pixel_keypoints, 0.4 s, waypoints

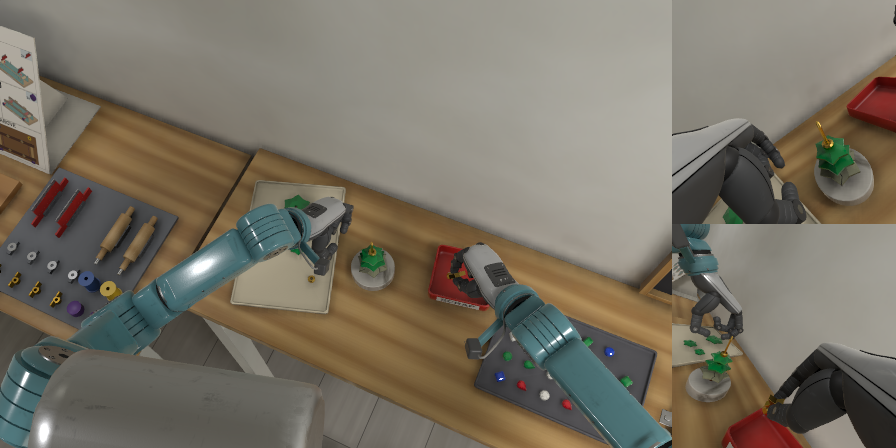R 197 82 1083, -25 16 95, -19 -98 11, 0, tips 15 37 124, 16 55 125, 6 45 63. L 6 30 1173, 25 50 83, -46 81 -35, 12, tips 17 -28 106, 17 -66 108, 6 -44 74. Base. Camera 2038, -7 -44 -89

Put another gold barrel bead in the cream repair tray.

R654563500621584500618562500t503509497i501492497m500500500 L499471485513534487519516485t500497498i500504499m500500499 B500500500
